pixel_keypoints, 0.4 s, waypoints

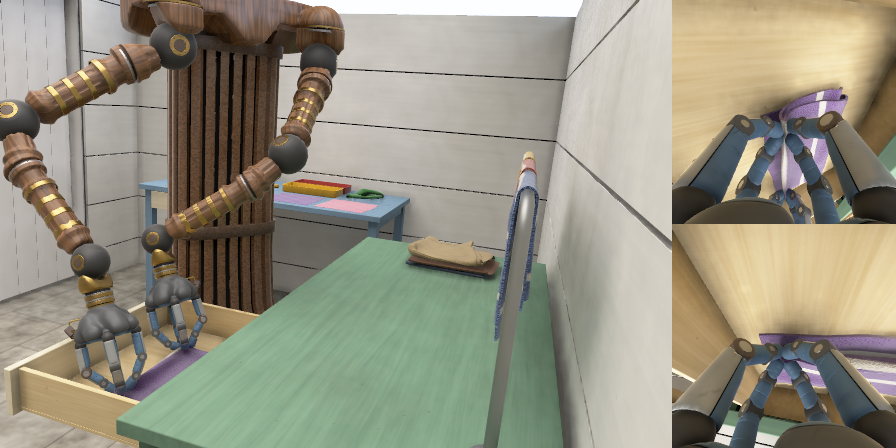R -471 354 1158, 27 96 -9, 90 -22 39, 9, tips 0 -14 177, 11 -3 175, -2 15 176, -14 2 177. L -395 311 1371, 27 96 -9, 90 -21 38, 13, tips 0 18 176, 12 -1 173, 1 -15 174, -15 1 175. Base. Camera 1343, 7 -97 -22

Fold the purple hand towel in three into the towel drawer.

R270658500269744495297731505t500482502i522503503m502517503r482498501 L335608500358670505334680496t500515503i521502506m499482505r482499504 B500500500
